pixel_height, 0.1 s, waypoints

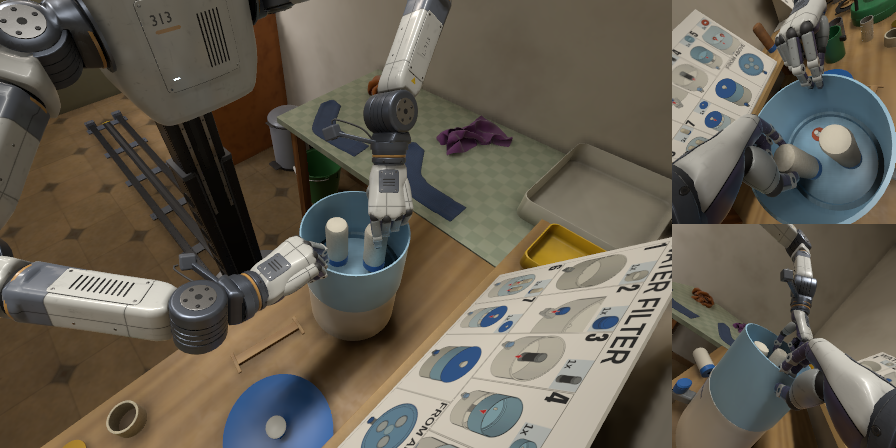R -49 514 350, 42 82 39, 60 -57 56, 0, tips 14 38 123, 24 54 125, 5 53 125, -10 43 56, -22 42 51. L 69 525 435, 0 100 0, 3 0 100, 26, tips 14 -19 124, 15 -73 125, 7 -45 63, -10 -42 56, -22 -42 51. Base. Camera 781, -2 75 66, 100 2 0

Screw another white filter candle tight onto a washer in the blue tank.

R313265267500499500499t501517493i498491497m500492496r500499500l501500500 L375231255500518500485t502483496i502517496m500500500r500499499l500500500 B500500500
